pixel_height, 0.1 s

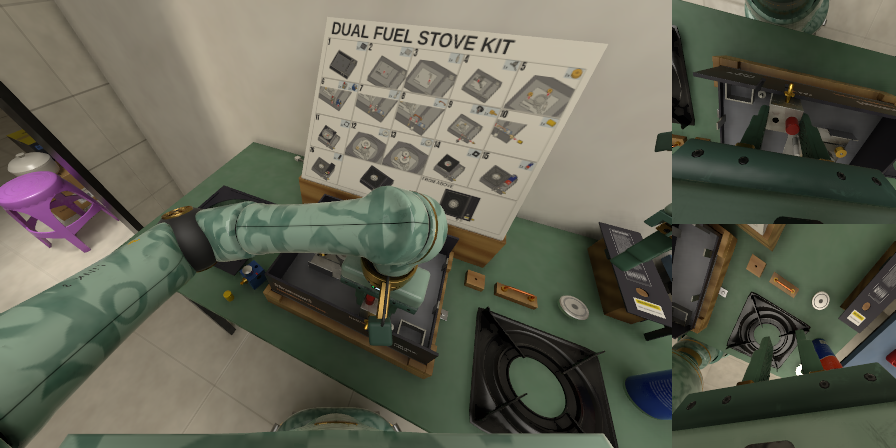R 425 288 182, 1 100 0, 94 -1 34, 32. L 67 399 158, 1 100 1, -90 1 44, 39. Base. Head 0 50. Camera 545, 0 76 64, 100 0 0

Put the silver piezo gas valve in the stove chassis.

R635256257 L374304140500500500490 B500500500
